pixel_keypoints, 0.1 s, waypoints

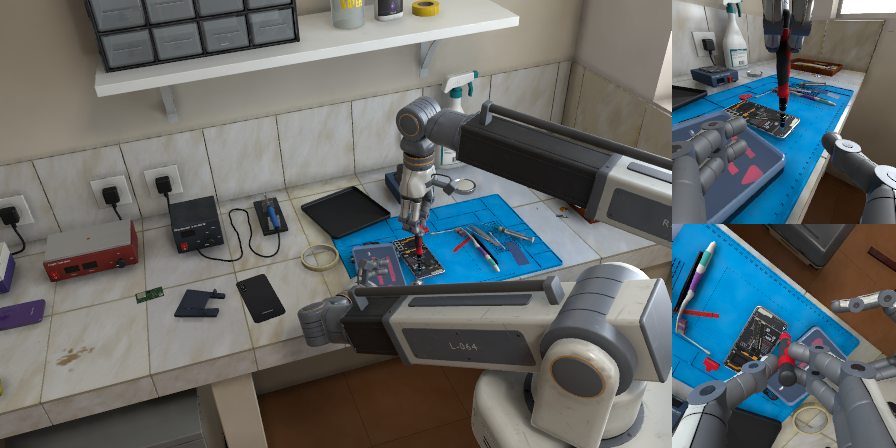R 170 3 1252, 8 80 59, -56 52 -64, 6, tips 0 -13 145, 12 12 146, -12 10 147. L 130 108 1253, 66 -29 69, 75 35 -56, 69, tips 0 44 145, 12 -42 147, -12 -43 147. Camera 896, -7 -81 -59

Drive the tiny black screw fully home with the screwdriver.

R580428499580497499580505500t500508497i500492497m500496498 L525608501580590499544562502t500500500i500500500m500500500
